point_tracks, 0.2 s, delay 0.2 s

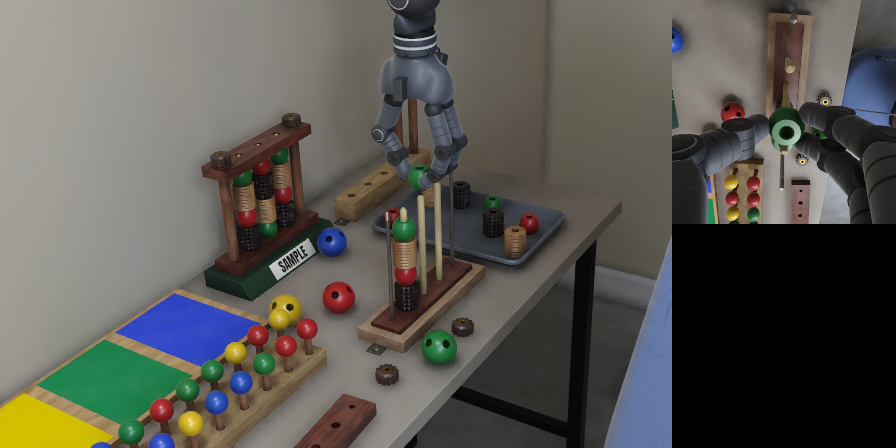R 120 -81 1448, 6 88 46, 81 22 -54, 23, tips 0 -23 176, 15 22 178, -15 21 178. Base. Camera 840, -7 -89 -46
0: (415.2, 90.4, 1.393)
1: (404.8, 165.2, 1.459)
2: (429.8, 170.8, 1.437)
3: (0.000, -0.023, 0.176)
4: (0.015, 0.022, 0.178)
5: (-0.015, 0.021, 0.178)
base: (0.000, 0.000, 0.000)

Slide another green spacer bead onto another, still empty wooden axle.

0: (416.3, 100.7, 1.400)
1: (410.1, 175.7, 1.463)
2: (426.4, 179.5, 1.448)
3: (0.000, -0.015, 0.173)
4: (0.015, 0.015, 0.176)
5: (-0.015, 0.015, 0.177)
